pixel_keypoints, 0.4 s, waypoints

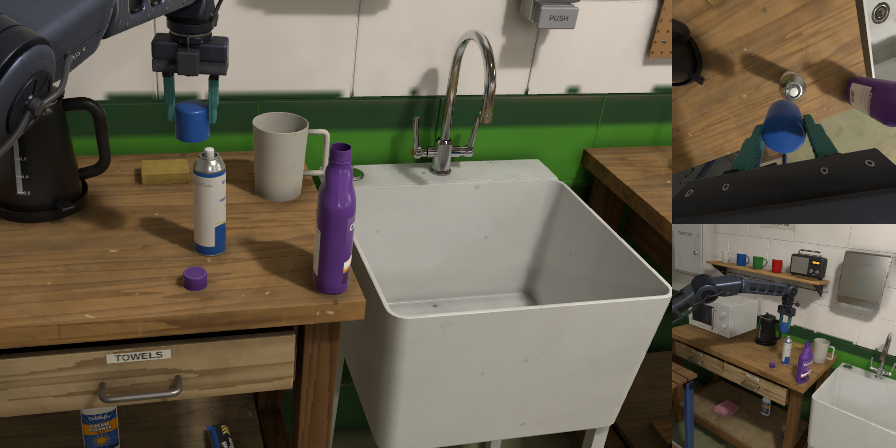R -228 -174 1244, -7 87 49, 100 4 8, 53. Camera 743, 7 -87 -49

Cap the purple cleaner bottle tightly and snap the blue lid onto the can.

R372218523352328520394328524
